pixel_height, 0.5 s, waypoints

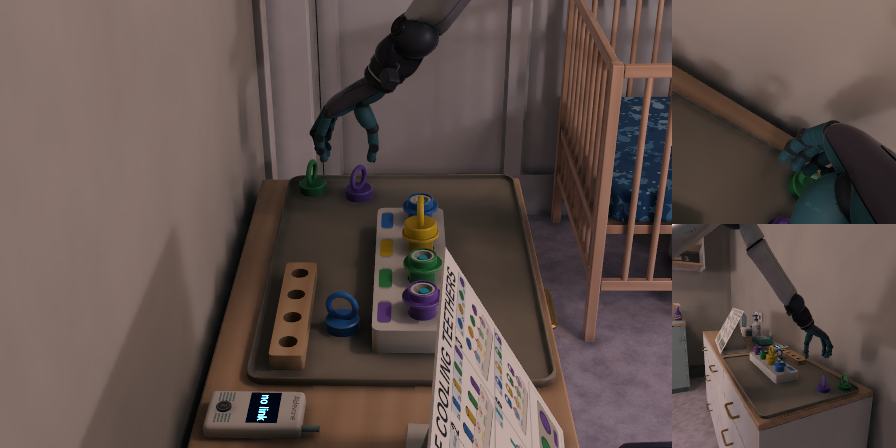R -6 712 1530, 0 100 -1, -98 1 18, 65, tips 15 7 124, 21 87 126, 3 87 126, -12 87 122, -28 89 109. Base. Camera 839, -2 48 87, 100 4 0

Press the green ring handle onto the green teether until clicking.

R309149087501550501499t500499500i500500500m500501500r500500500l500500500 B500500500
